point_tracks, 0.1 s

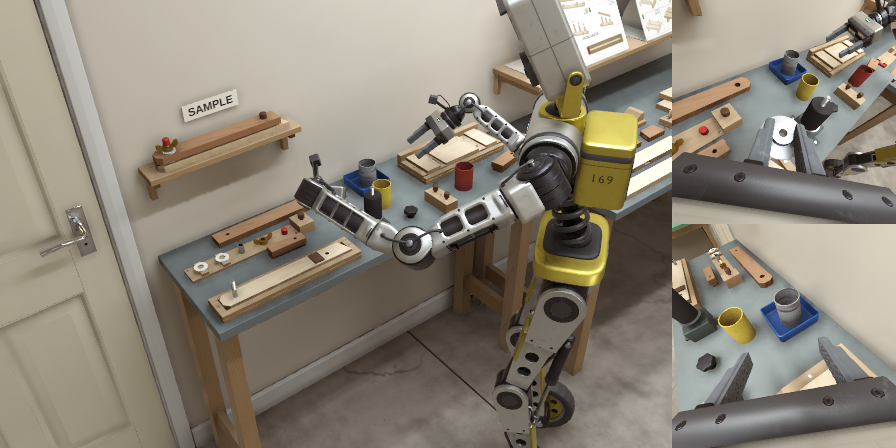R 245 -238 2127, -76 60 26, -18 -57 80, 84. L -8 -76 1815, 25 -2 97, 96 11 -25, 25. Base. Camera 2030, -6 -81 -59
0: (445.5, 121.0, 2.096)
1: (419.1, 154.2, 2.086)
2: (410.0, 137.8, 2.169)
10: (319.7, 193.2, 1.699)
11: (340.3, 195.0, 1.809)
12: (324.0, 193.4, 1.820)
base: (0.000, 0.000, 0.000)

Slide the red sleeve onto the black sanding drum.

0: (461.9, 120.9, 2.093)
1: (437.2, 155.2, 2.080)
2: (425.7, 138.9, 2.163)
10: (319.7, 193.3, 1.699)
11: (335.9, 194.6, 1.812)
12: (328.4, 193.9, 1.817)
